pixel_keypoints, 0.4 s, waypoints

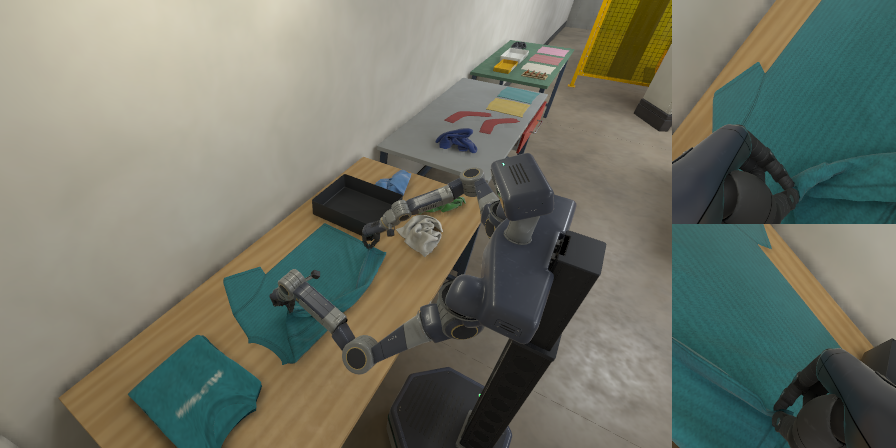R 150 98 1638, 0 77 64, -97 -15 18, 0, tips 14 44 122, 17 56 125, 7 45 63, -10 43 56, -22 42 51. L -170 311 1368, 10 84 53, 57 39 -73, 0, tips 16 -41 122, 16 -54 124, 7 -45 63, -10 -43 56, -22 -42 51. Base. Camera 1987, 0 -77 -64

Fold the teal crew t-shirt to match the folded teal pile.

R539498494540529494536528494t506533481i507465479m500500500r500500500l500500500 L453585470459624474457618474t504468482i507532480m500500500r500500500l500500500 B500500500
